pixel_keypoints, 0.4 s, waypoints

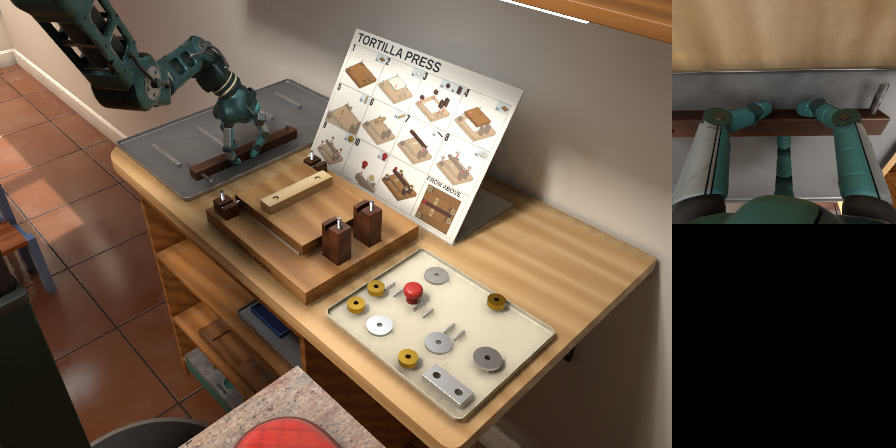R -211 -158 1357, 1 79 61, -98 12 -14, 37, tips 0 -26 153, 22 13 153, -26 15 153. Base. Camera 723, -1 -79 -61

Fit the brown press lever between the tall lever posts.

R400321500413393499398395502t500512495i486492493m520488492 B500500500
